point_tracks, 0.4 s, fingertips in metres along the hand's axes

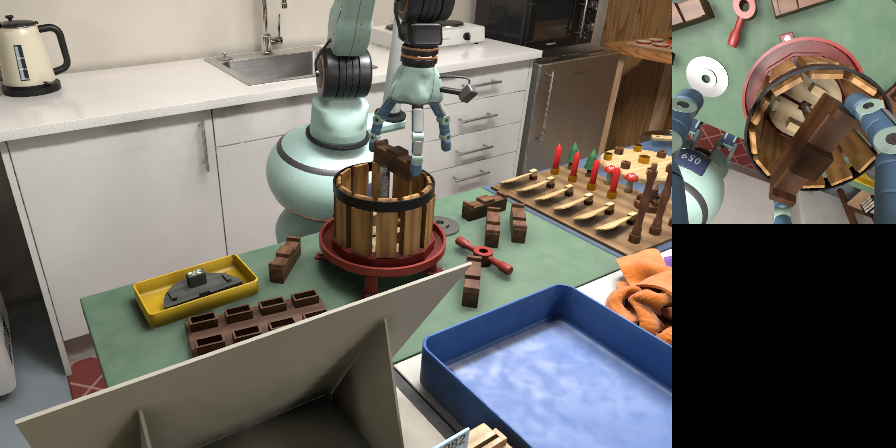R 128 -128 1004, -4 89 45, -86 20 -46, 129, tips 0 -82 146, 60 31 150, -60 33 151. Base. Camera 576, -1 -88 -47
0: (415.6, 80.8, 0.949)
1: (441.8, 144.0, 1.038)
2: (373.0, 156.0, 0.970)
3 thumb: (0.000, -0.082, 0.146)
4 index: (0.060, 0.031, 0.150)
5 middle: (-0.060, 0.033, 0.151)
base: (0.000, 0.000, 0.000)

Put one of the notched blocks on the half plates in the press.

0: (414.9, 88.0, 0.957)
1: (437.9, 150.9, 1.042)
2: (376.4, 161.9, 0.980)
4 index: (0.049, 0.029, 0.152)
5 middle: (-0.048, 0.030, 0.152)
